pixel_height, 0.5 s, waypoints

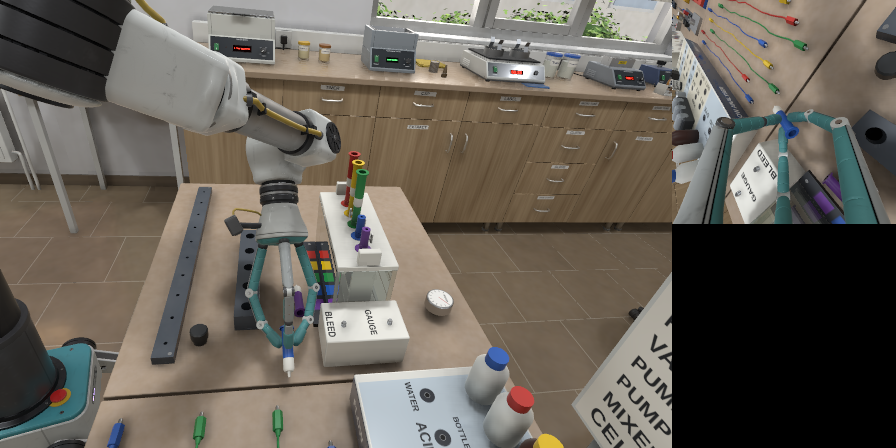R -25 473 389, 15 74 -65, -16 67 73, 12, tips 0 -11 199, 12 5 199, -12 5 199. Base. Camera 526, 6 55 83, 100 -10 0

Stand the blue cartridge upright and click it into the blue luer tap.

R283334057510500502488t500503499i490499497m510498497 B500500500
